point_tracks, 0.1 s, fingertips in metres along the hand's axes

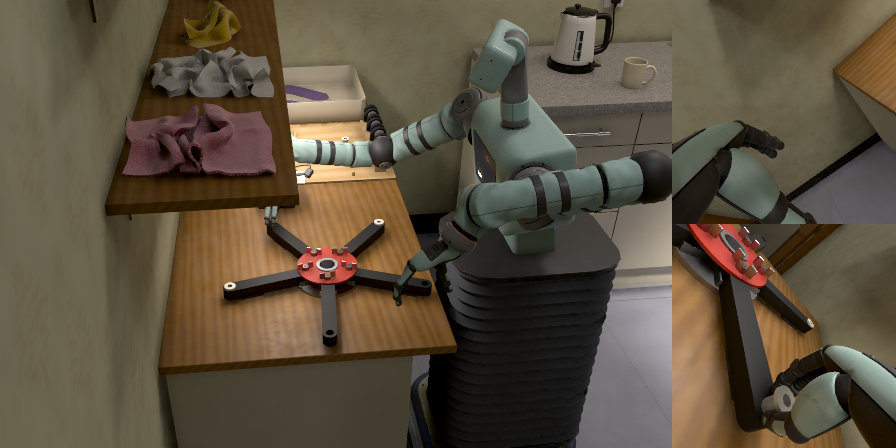R -177 -10 2017, -15 87 47, -23 43 -87, 14, tips 12 27 104, 20 53 105, 5 53 106. L 159 125 1319, 0 84 54, 96 -15 23, 81, tips 13 10 103, 18 -89 104, 3 -90 105. Base. Camera 1123, 0 -84 -54
0: (276.3, 180.8, 1.961)
1: (273.4, 216.9, 2.032)
2: (269.7, 222.0, 2.002)
3 thumb: (0.012, 0.027, 0.104)
4 index: (0.020, 0.053, 0.105)
5 middle: (0.005, 0.053, 0.106)
10: (426.5, 236.6, 1.254)
11: (447.7, 286.7, 1.330)
12: (396.3, 296.3, 1.307)
13 thumb: (0.013, 0.010, 0.103)
14 index: (0.018, -0.089, 0.104)
15 middle: (0.003, -0.090, 0.105)
base: (0.000, 0.000, 0.000)

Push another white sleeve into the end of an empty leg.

0: (276.4, 181.1, 1.962)
1: (274.4, 216.0, 2.040)
2: (268.8, 223.6, 1.996)
3 thumb: (0.012, 0.015, 0.104)
4 index: (0.020, 0.061, 0.105)
5 middle: (0.005, 0.062, 0.105)
10: (426.5, 236.4, 1.255)
11: (447.7, 286.6, 1.330)
12: (396.3, 296.2, 1.307)
15 middle: (0.003, -0.089, 0.105)
